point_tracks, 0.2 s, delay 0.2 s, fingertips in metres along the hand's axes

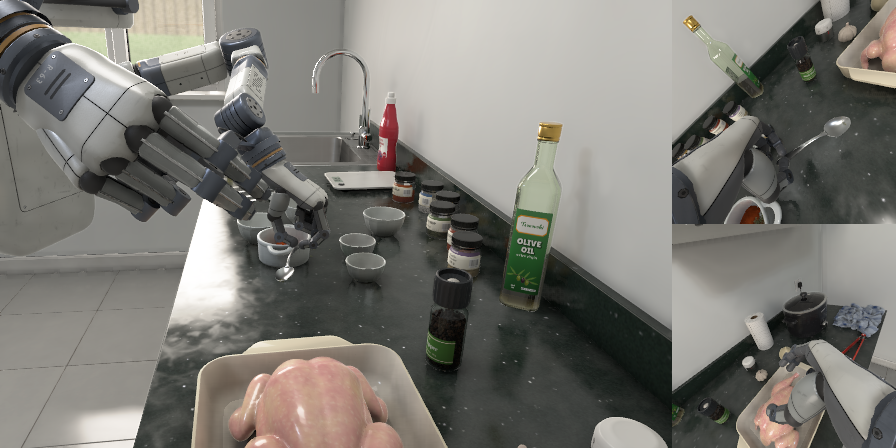R -82 -31 374, 62 50 61, 52 32 -79, 59, tips 14 10 124, 24 83 126, 7 83 125, -10 40 66, -21 39 59. L -59 40 793, -6 96 26, -98 -10 15, 0, tips 18 -39 106, 19 -55 108, 7 -45 63, -10 -43 56, -22 -42 51. Camera 388, 3 -94 -35
0: (75.1, 70.0, 0.301)
1: (208.1, 168.5, 0.405)
2: (245.4, 195.3, 0.343)
3 thumb: (0.014, 0.010, 0.124)
4 index: (0.024, 0.083, 0.126)
5 middle: (0.007, 0.083, 0.125)
6 ring: (-0.010, 0.040, 0.066)
7 little: (-0.021, 0.039, 0.059)
10: (301.1, 173.2, 0.762)
11: (291.5, 247.9, 0.795)
12: (303.9, 249.4, 0.792)
13 thumb: (0.018, -0.039, 0.106)
14 index: (0.019, -0.055, 0.108)
15 middle: (0.007, -0.045, 0.063)
16 ring: (-0.010, -0.043, 0.056)
17 little: (-0.022, -0.042, 0.051)

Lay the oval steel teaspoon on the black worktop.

0: (75.4, 69.9, 0.301)
1: (208.4, 168.5, 0.405)
2: (245.6, 195.3, 0.343)
3 thumb: (0.015, 0.010, 0.124)
5 middle: (0.007, 0.084, 0.125)
6 ring: (-0.010, 0.041, 0.066)
10: (300.9, 207.2, 0.779)
11: (291.4, 280.2, 0.807)
12: (303.5, 281.6, 0.804)
13 thumb: (0.018, -0.044, 0.103)
14 index: (0.020, -0.051, 0.105)
16 ring: (-0.010, -0.043, 0.055)
17 little: (-0.022, -0.042, 0.052)
